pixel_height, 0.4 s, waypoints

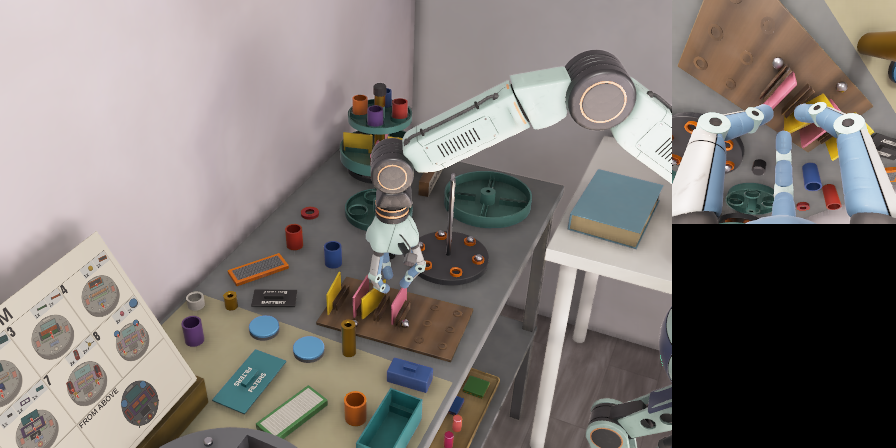R 75 936 1129, 1 100 0, -97 1 23, 27, tips 0 -21 146, 18 10 147, -19 11 147. Base. Camera 1025, -2 58 81, 100 3 0

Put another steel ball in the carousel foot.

R351297081500496501501t500500500i499499500m500500500
